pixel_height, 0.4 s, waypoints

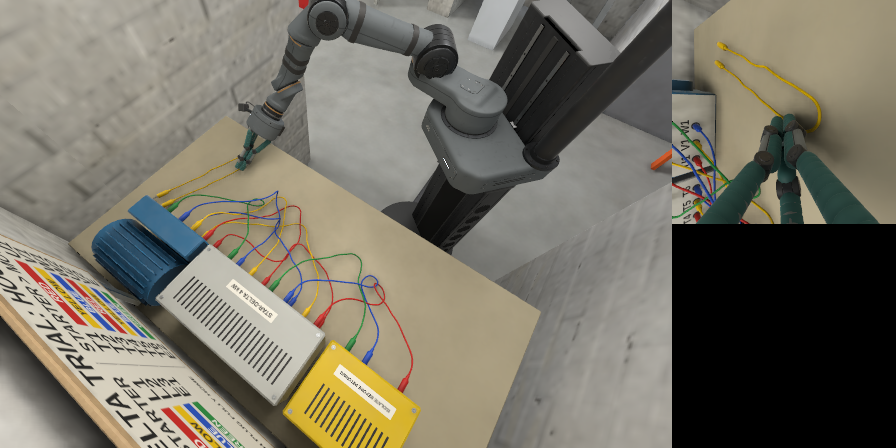R -293 815 617, -57 69 -45, -27 36 89, 2. Base. Camera 831, 2 90 45, 100 -3 0

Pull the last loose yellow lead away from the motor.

R258154023500500500498 B500500500
